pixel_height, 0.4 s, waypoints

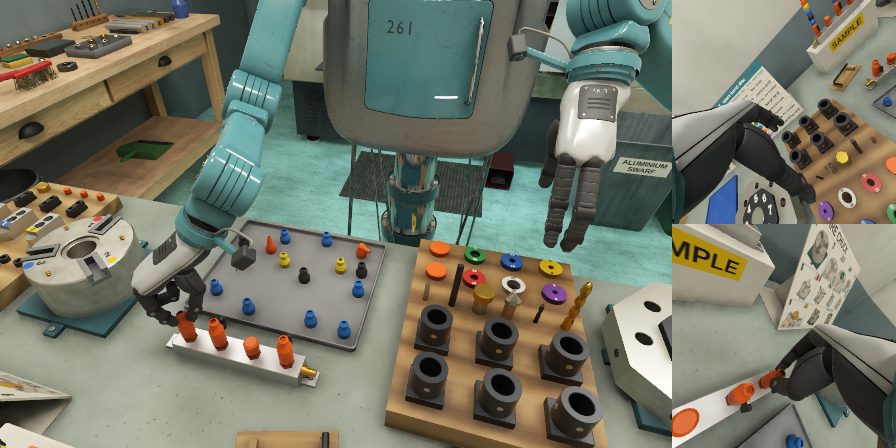R -233 455 355, -1 100 -2, -95 -2 -30, 3, tips 14 32 123, 16 55 125, 6 44 65. L 246 285 375, 0 100 0, 28 0 96, 96, tips 15 12 123, 21 -106 124, 4 -106 125. Base. Camera 533, -2 63 77, 100 2 0

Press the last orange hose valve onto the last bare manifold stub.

R179315077503500499501t500499500i500501500m500500499 L550206248500500500500
